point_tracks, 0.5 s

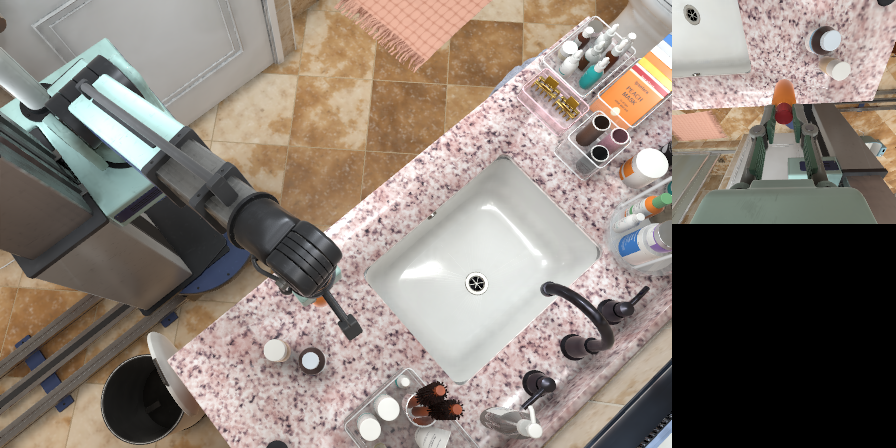R -31 105 854, 3 28 96, -78 61 -15, 22. Camera 1922, 0 -26 -97
0: (310.4, 273.9, 0.739)
1: (326.1, 279.5, 0.857)
2: (306.2, 295.5, 0.851)

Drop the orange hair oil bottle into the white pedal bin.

0: (218.4, 329.0, 0.720)
1: (242.3, 334.2, 0.835)
2: (231.0, 340.4, 0.833)
